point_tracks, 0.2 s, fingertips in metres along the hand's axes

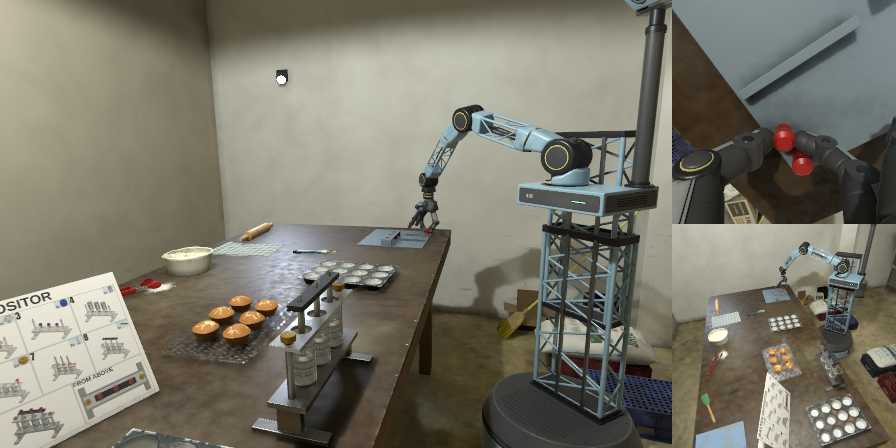R 515 29 2445, 3 98 20, -57 -15 81, 17, tips 0 -21 174, 30 115 166, 0 19 177, -30 118 163. Base. Camera 566, -3 -98 -20
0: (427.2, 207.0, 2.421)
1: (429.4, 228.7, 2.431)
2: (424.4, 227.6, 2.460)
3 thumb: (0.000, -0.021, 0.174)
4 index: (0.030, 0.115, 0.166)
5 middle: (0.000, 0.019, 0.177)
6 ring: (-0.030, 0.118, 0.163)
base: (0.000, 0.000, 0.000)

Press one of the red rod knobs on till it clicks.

0: (427.2, 207.0, 2.421)
1: (428.4, 228.4, 2.437)
2: (425.4, 227.8, 2.454)
3 thumb: (0.000, 0.015, 0.154)
4 index: (0.030, 0.110, 0.169)
5 middle: (0.000, -0.035, 0.140)
6 ring: (-0.030, 0.110, 0.169)
